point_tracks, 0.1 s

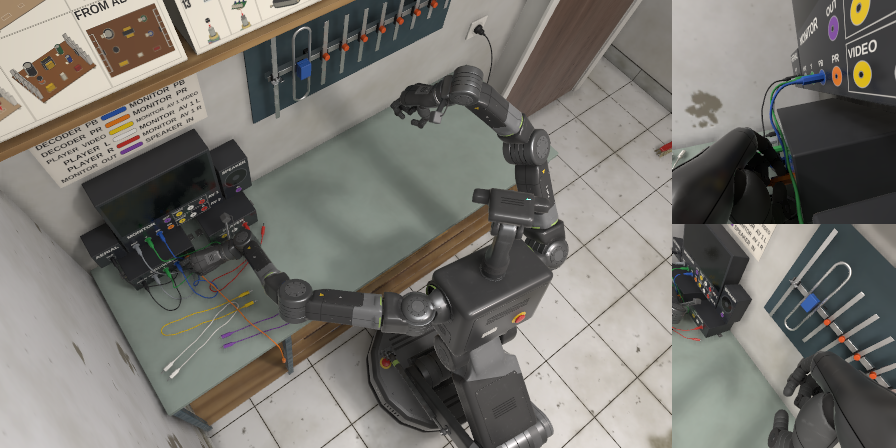R 191 -273 1353, -6 44 89, -83 -52 20, 8, tips 18 31 106, 18 64 108, 7 43 74, -10 40 66, -22 39 60. L -483 120 1670, -67 19 72, 64 -35 69, 0, tips 12 -37 105, 18 -57 109, 7 -45 62, -11 -43 56, -22 -42 51. Base. Camera 1604, 6 -44 -89
0: (416.0, 89.9, 1.246)
1: (411.3, 122.9, 1.350)
2: (402.3, 117.9, 1.356)
3: (0.018, 0.031, 0.106)
4: (0.018, 0.064, 0.108)
5: (0.007, 0.043, 0.074)
6: (-0.010, 0.040, 0.066)
7: (-0.022, 0.039, 0.060)
10: (205.7, 254.4, 1.584)
11: (190.4, 258.5, 1.677)
12: (185.3, 260.9, 1.663)
13: (0.012, -0.037, 0.105)
14: (0.018, -0.057, 0.109)
15: (0.007, -0.045, 0.062)
16: (-0.011, -0.043, 0.056)
17: (-0.022, -0.042, 0.051)
base: (0.000, 0.000, 0.000)

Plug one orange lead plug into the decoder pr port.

0: (415.6, 89.3, 1.248)
1: (411.0, 122.5, 1.352)
2: (401.8, 117.4, 1.358)
7: (-0.021, 0.039, 0.060)
10: (205.8, 254.3, 1.584)
11: (190.5, 258.4, 1.677)
12: (185.4, 260.8, 1.663)
13: (0.020, -0.057, 0.093)
14: (0.023, -0.036, 0.093)
16: (-0.010, -0.043, 0.057)
base: (0.000, 0.000, -0.002)
